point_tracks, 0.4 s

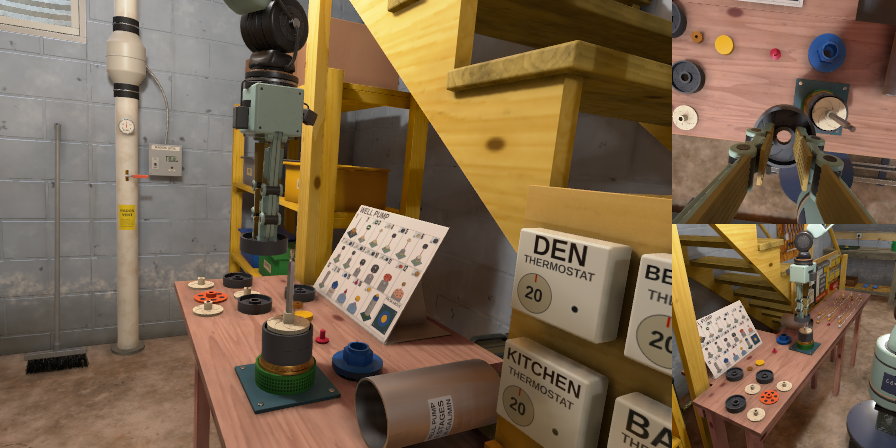R -127 7 763, -8 98 17, 40 19 -90, 29. Camera 386, 7 -99 -15
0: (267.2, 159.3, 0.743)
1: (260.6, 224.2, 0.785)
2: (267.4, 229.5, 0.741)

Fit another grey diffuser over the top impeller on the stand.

0: (293.2, 136.6, 0.677)
1: (285.5, 209.6, 0.713)
2: (293.0, 213.1, 0.677)
